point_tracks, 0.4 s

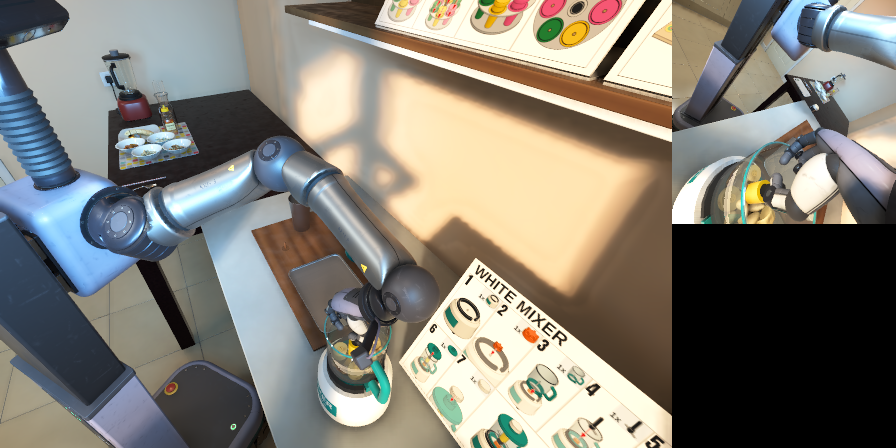R 18 185 569, 1 78 62, -69 -45 58, 7, tips 15 25 91, 16 51 92, 6 37 55, -8 35 49. Base. Camera 726, -1 -78 -62
0: (346.2, 284.5, 0.495)
1: (351.1, 336.9, 0.562)
2: (339.9, 326.9, 0.577)
3: (0.015, 0.025, 0.091)
4: (0.016, 0.051, 0.092)
5: (0.006, 0.037, 0.055)
6: (-0.008, 0.035, 0.049)
base: (0.000, 0.000, 0.000)

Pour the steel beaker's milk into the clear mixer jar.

0: (340.1, 260.5, 0.474)
1: (355.1, 317.8, 0.539)
2: (336.7, 309.4, 0.555)
3: (0.015, 0.019, 0.091)
4: (0.015, 0.059, 0.092)
5: (0.005, 0.036, 0.062)
6: (-0.008, 0.034, 0.055)
